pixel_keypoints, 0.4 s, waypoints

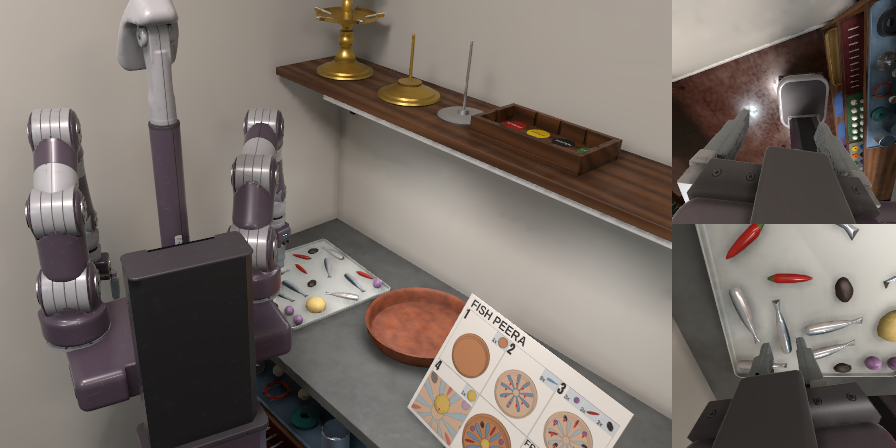R -177 107 1983, -3 88 48, 72 35 -60, 35. L -580 187 1660, -2 88 48, 98 -7 19, 94. Base. Camera 1118, 3 -88 -48

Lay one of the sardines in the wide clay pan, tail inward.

R437519511431567510444578510 L252551500 B500500500
